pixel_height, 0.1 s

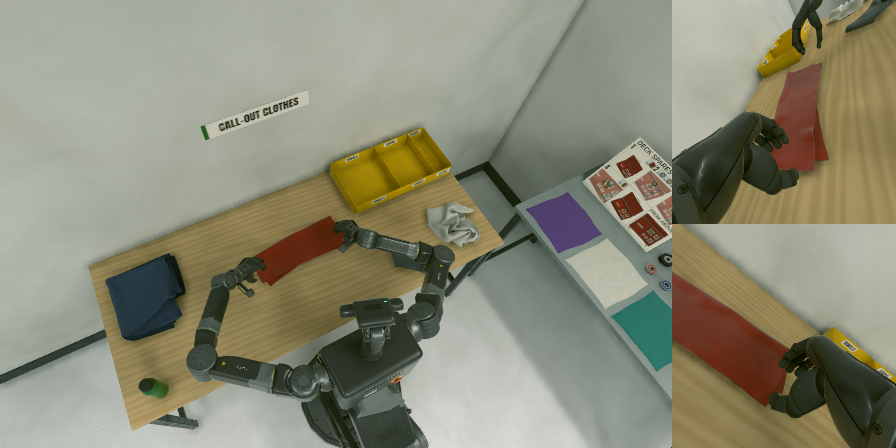R 85 1649 808, -14 99 7, -53 -14 83, 41, tips 15 19 125, 21 75 125, 4 75 125, -13 76 122, -27 78 109. L -258 1650 629, 16 98 10, -52 17 -84, 40, tips 15 -20 124, 21 -75 125, 4 -75 125, -13 -76 122, -28 -79 110. Base. Camera 1736, 3 88 47, 100 -4 0

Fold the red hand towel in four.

R339238071502498498495t500501500i500499500m500499500r500500500l499498500 L258274070503515503497t500496500i500502500m500501500r500500500l500501500 B500500500
